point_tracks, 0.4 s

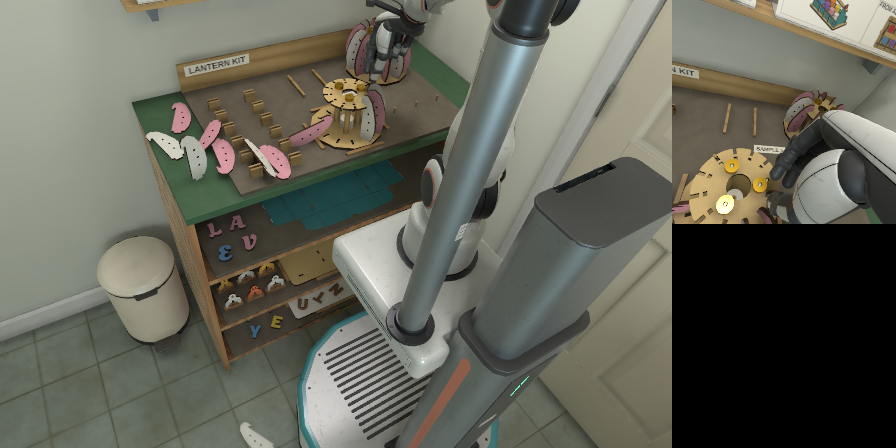R 97 -397 1211, -27 69 67, -6 -71 70, 15, tips 21 48 177, 33 84 179, 9 85 178, -14 59 86, -31 56 79. Base. Camera 1699, 7 -65 -75
0: (388.4, 24.9, 1.130)
1: (373.3, 73.3, 1.198)
2: (371.7, 66.8, 1.223)
3: (0.021, 0.048, 0.177)
4: (0.033, 0.084, 0.179)
5: (0.009, 0.085, 0.178)
6: (-0.014, 0.059, 0.086)
7: (-0.031, 0.056, 0.079)
base: (0.000, 0.000, 0.000)

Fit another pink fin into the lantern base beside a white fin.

0: (385.1, 28.0, 1.142)
1: (357.5, 71.7, 1.174)
2: (360.6, 71.7, 1.206)
4: (0.034, 0.085, 0.179)
6: (-0.014, 0.057, 0.093)
7: (-0.030, 0.056, 0.084)
